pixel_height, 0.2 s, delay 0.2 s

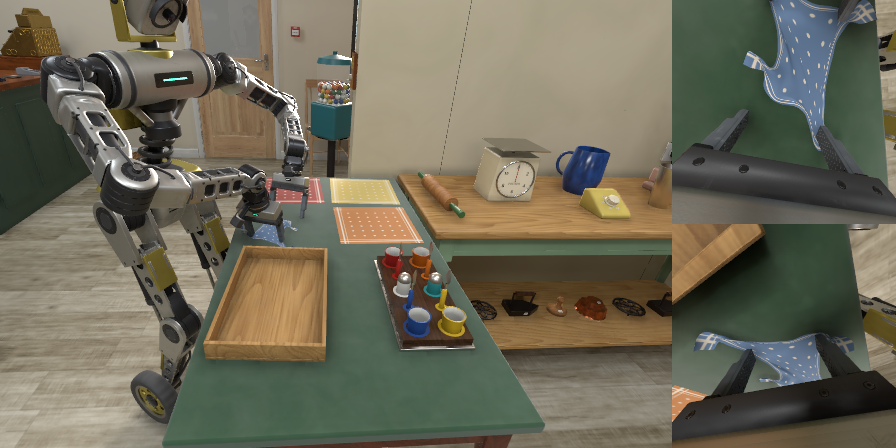R -178 527 923, 9 94 32, -97 0 26, 84. L -137 528 1081, -10 94 -32, -96 -1 28, 95. Base. Camera 543, 2 46 89, 100 -4 0

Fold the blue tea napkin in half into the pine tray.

R265236015497501501501 L288210016503499498501 B500500500
